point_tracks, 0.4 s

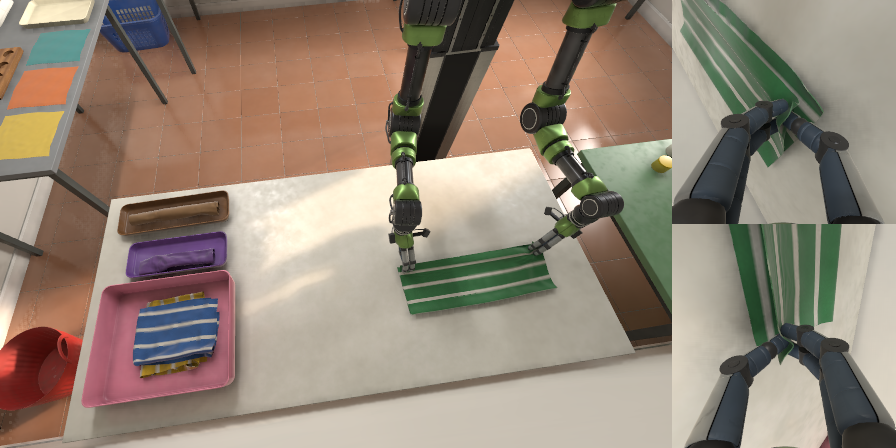R 236 143 1060, 18 90 39, 11 37 -92, 0, tips 0 -3 145, 12 5 147, -12 6 147. L 680 84 1083, -54 66 52, 59 -14 79, 0, tips 0 3 145, 12 -4 148, -12 -5 148. Base. Camera 1057, -1 -44 -90
0: (402.1, 233.9, 1.014)
1: (404.8, 264.4, 1.070)
2: (406.7, 267.4, 1.051)
3: (0.000, -0.003, 0.145)
4: (0.012, 0.005, 0.147)
5: (-0.012, 0.006, 0.147)
10: (567.3, 224.4, 1.020)
11: (535.1, 247.0, 1.091)
12: (534.5, 248.2, 1.075)
13: (0.000, 0.003, 0.145)
14: (0.012, -0.004, 0.148)
15: (-0.012, -0.005, 0.148)
base: (0.000, 0.000, 0.000)

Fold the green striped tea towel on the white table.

0: (400.7, 233.8, 1.027)
1: (403.4, 264.0, 1.083)
2: (405.3, 266.9, 1.065)
3: (0.000, 0.016, 0.135)
4: (0.012, -0.011, 0.139)
5: (-0.012, -0.010, 0.140)
10: (564.2, 224.4, 1.034)
11: (532.7, 246.7, 1.104)
12: (532.1, 247.9, 1.088)
13: (0.000, -0.014, 0.136)
14: (0.012, 0.012, 0.140)
15: (-0.012, 0.011, 0.140)
